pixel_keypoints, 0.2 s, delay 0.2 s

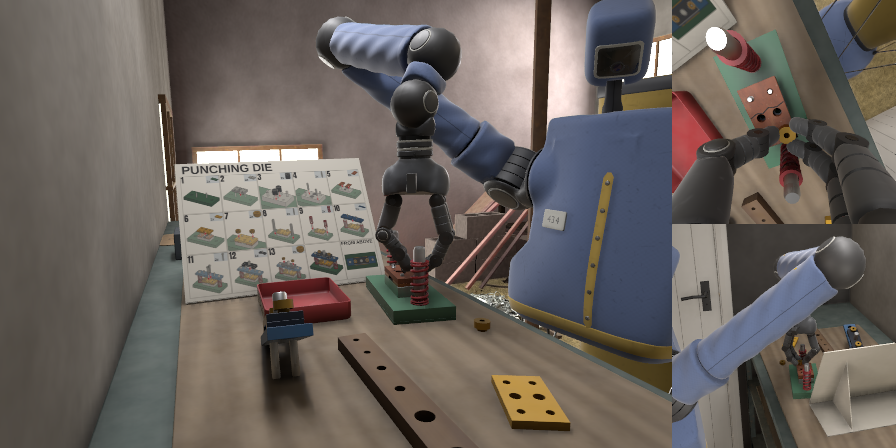R 138 64 799, 4 99 15, 96 1 -29, 9, tips 0 -17 176, 15 16 177, -15 15 177. Camera 281, -3 -99 -15

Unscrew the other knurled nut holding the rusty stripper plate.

R579450497574556486583553508t500520490i500483493m500485495
